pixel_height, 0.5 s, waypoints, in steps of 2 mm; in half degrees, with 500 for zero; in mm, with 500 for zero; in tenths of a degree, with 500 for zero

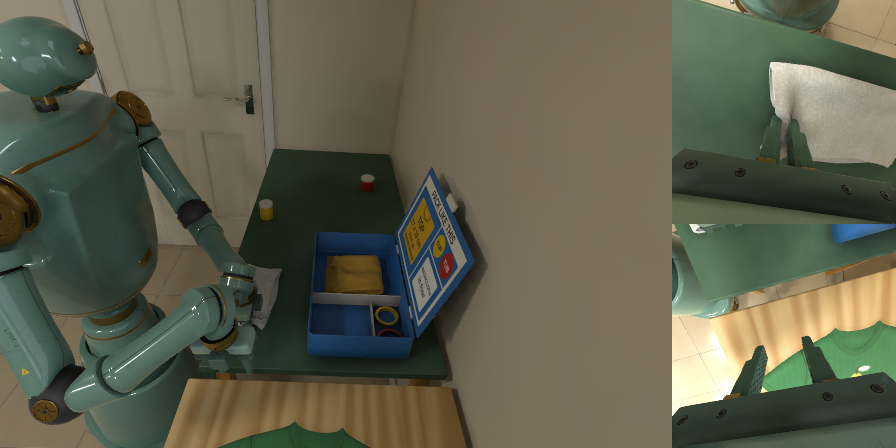R -171 691 419, 9 99 9, 100 -9 -3, 45. L -200 820 643, 0 98 17, 3 -17 98, 9. Base. Camera 1597, 3 59 80, 100 -5 0

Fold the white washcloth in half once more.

R235366453 L248313396496500501495
